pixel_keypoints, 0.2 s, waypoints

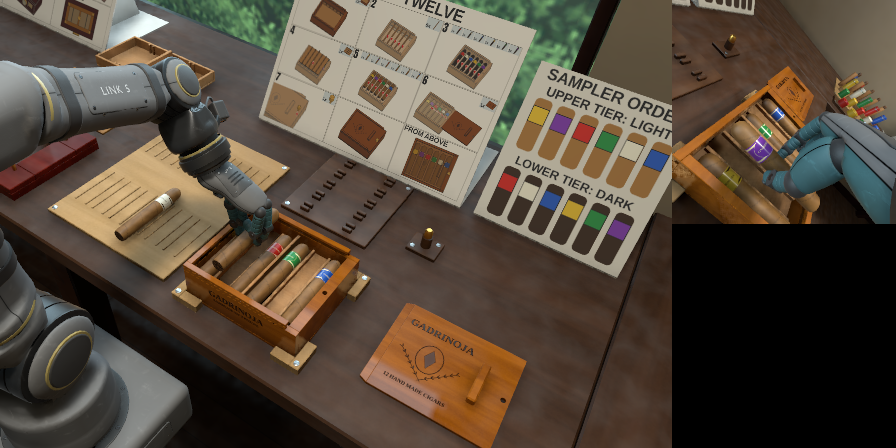R -119 14 792, -8 70 71, 84 43 -33, 7, tips 14 26 105, 13 54 105, 6 37 53. Base. Camera 656, 8 -70 -71

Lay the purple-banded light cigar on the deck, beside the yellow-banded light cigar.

R409422509405517506417526509t501511497i501490497m500500500
